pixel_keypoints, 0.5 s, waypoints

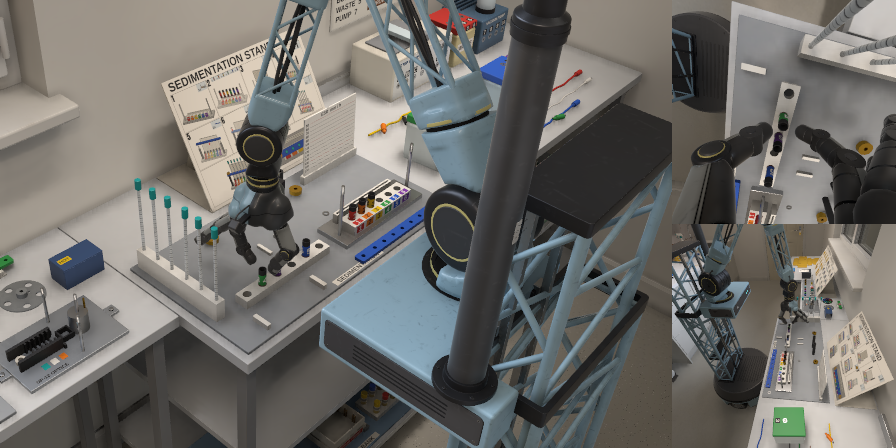R -142 68 1687, -5 80 60, -86 -34 38, 30, tips 0 -27 175, 30 125 157, 0 25 178, -30 125 157. Camera 1952, 6 -79 -60

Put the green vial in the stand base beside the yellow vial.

R426491508435570509417559507t500506500i500500500m500494500r500500500
